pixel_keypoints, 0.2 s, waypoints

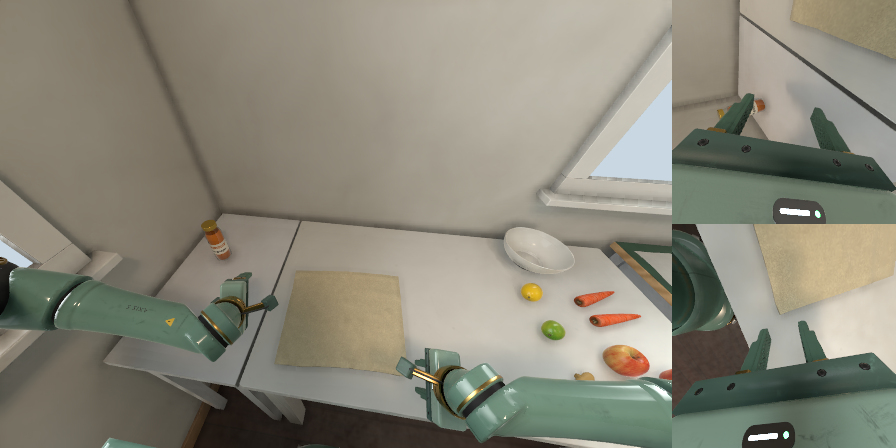R 186 334 488, -7 45 89, 15 -88 46, 40. L -234 180 587, -12 -1 99, -2 100 1, 80. Base. Head 8 42. Camera 660, 0 -74 -67

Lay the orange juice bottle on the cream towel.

R613742500 L394624528404623522410568520 B500500500 E501500
